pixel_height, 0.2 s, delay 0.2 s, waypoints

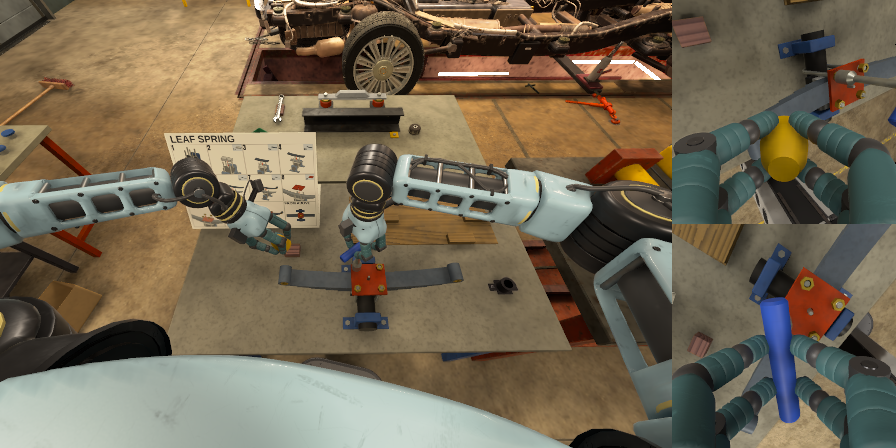R 55 498 264, 0 100 0, 54 0 -84, 11, tips 18 -17 131, 19 11 130, -19 15 131, -19 -13 130. L -126 507 273, 47 88 -4, 86 -47 -20, 6, tips 19 11 130, 19 -12 129, -19 -11 130, -19 11 129. Base. Head 12 57. Camera 774, 0 84 54, 100 0 0

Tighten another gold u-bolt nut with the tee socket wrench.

R359244275501556500489t500529484i500466477m499458468r500534477 L279242268501501500494t499477487i503536473m503536474r503465475 B500500500 E499500
